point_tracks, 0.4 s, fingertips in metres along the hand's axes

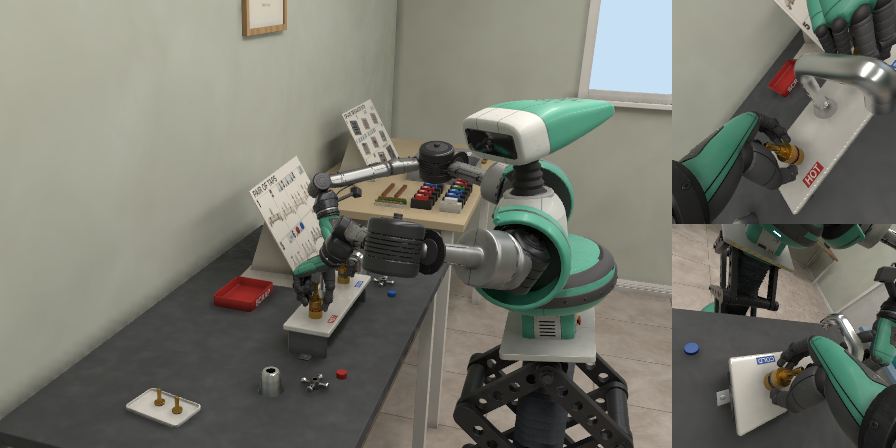R 20 114 1823, -2 94 34, 50 30 -81, 34, tips 15 22 124, 24 72 126, 6 71 126, -10 41 63, -22 39 56. L -45 178 1633, -2 95 31, 78 21 -59, 35, tips 15 -22 124, 24 -71 125, 6 -72 125, -10 -41 62, -22 -40 57. Base. Camera 812, 2 -94 -33
0: (343.7, 223.5, 1.783)
1: (337.3, 264.4, 1.845)
2: (348.3, 271.8, 1.801)
3 thumb: (0.015, 0.022, 0.124)
4 index: (0.024, 0.072, 0.126)
5 middle: (0.006, 0.071, 0.126)
6 ring: (-0.010, 0.041, 0.063)
7 little: (-0.022, 0.039, 0.056)
10: (315.6, 251.7, 1.596)
11: (324.3, 304.5, 1.617)
12: (306.0, 297.9, 1.650)
13 thumb: (0.015, -0.022, 0.124)
14 index: (0.024, -0.071, 0.125)
15 middle: (0.006, -0.072, 0.125)
16 ring: (-0.010, -0.041, 0.062)
17 little: (-0.022, -0.040, 0.057)
base: (0.000, 0.000, 0.000)

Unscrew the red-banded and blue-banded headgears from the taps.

0: (344.2, 223.2, 1.785)
1: (344.2, 263.8, 1.850)
2: (342.1, 272.0, 1.799)
3 thumb: (0.016, 0.022, 0.124)
4 index: (0.024, 0.071, 0.126)
6 ring: (-0.010, 0.040, 0.065)
7 little: (-0.022, 0.039, 0.058)
10: (315.8, 251.6, 1.595)
11: (317.7, 306.0, 1.608)
12: (312.6, 295.9, 1.658)
14 index: (0.023, -0.071, 0.125)
16 ring: (-0.010, -0.041, 0.065)
17 little: (-0.022, -0.040, 0.058)
